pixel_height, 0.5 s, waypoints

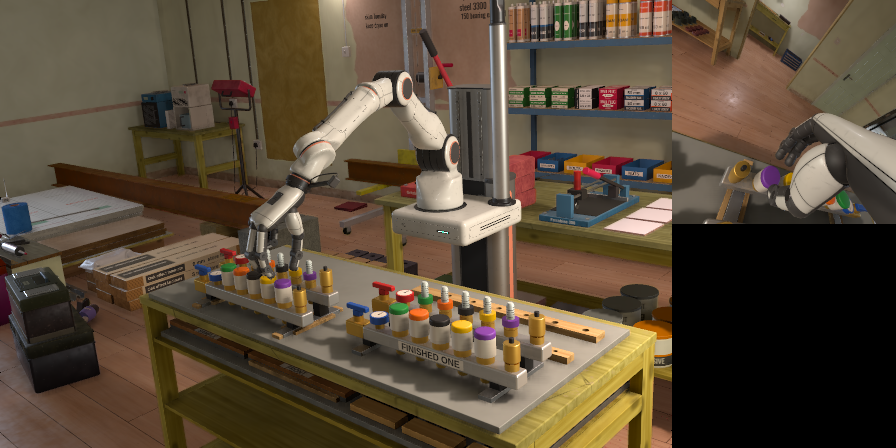R -182 569 1708, 1 100 0, -87 1 -50, 44, tips 21 33 177, 34 99 178, 9 99 178, -14 58 91, -31 56 81. Base. Camera 742, -2 27 96, 100 8 0

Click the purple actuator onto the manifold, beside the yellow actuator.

R290221271500500500533t500482500i500519500m500519500r500500502l500500502 B500500500
